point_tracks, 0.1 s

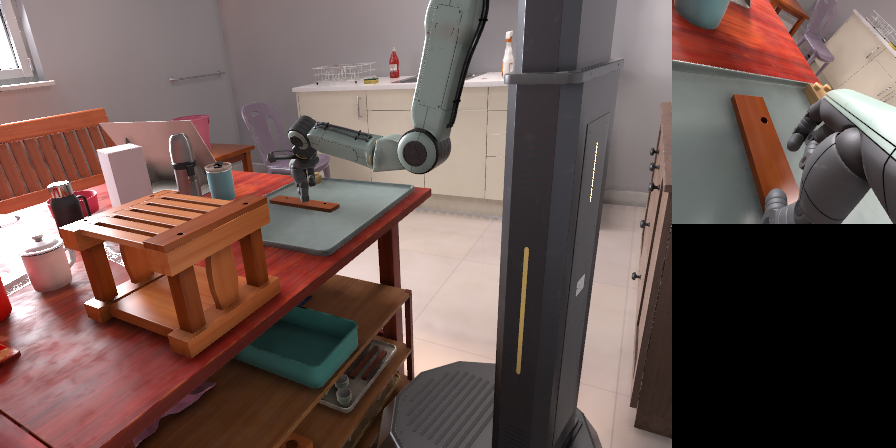R -102 -81 1437, 10 90 42, -19 -40 90, 32, tips 21 21 132, 21 92 134, 8 52 89, -13 48 80. Base. Camera 469, -9 -93 -36
0: (296.6, 159.5, 1.387)
1: (303.0, 199.7, 1.414)
2: (300.9, 193.8, 1.461)
3: (0.021, 0.021, 0.132)
4: (0.021, 0.092, 0.134)
5: (0.008, 0.052, 0.089)
6: (-0.013, 0.048, 0.080)
base: (0.000, 0.000, 0.000)

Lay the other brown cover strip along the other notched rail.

0: (296.4, 159.3, 1.388)
1: (301.7, 199.8, 1.413)
2: (302.3, 193.7, 1.461)
3: (0.021, 0.020, 0.131)
4: (0.022, 0.092, 0.133)
6: (-0.013, 0.049, 0.080)
